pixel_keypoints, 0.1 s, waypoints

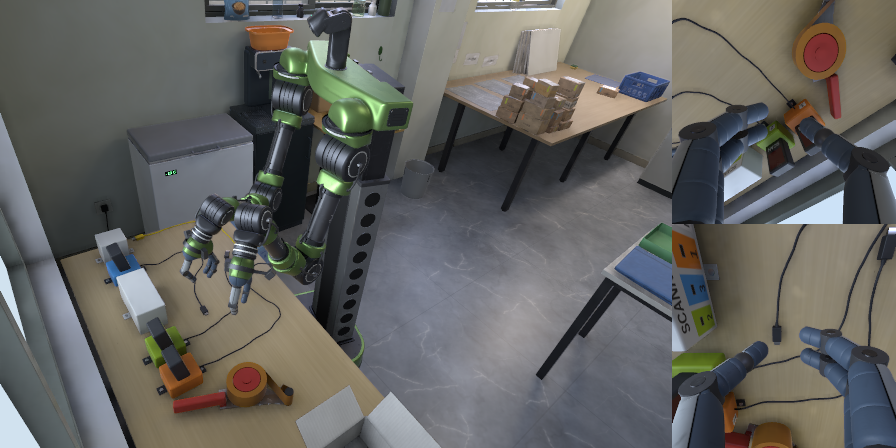R -425 160 1323, -13 78 61, 72 -35 60, 30, tips 0 -24 145, 12 23 147, -12 23 147. L -259 208 1106, -21 84 50, -9 50 -86, 30, tips 0 24 145, 12 -23 147, -12 -23 147. Base. Camera 1906, 13 -79 -60

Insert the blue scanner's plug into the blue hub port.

R363558504357606501374593506t500500500i500500500m500500500 L406563500399625503404608497t500500500i500500499m500500499 B501499500
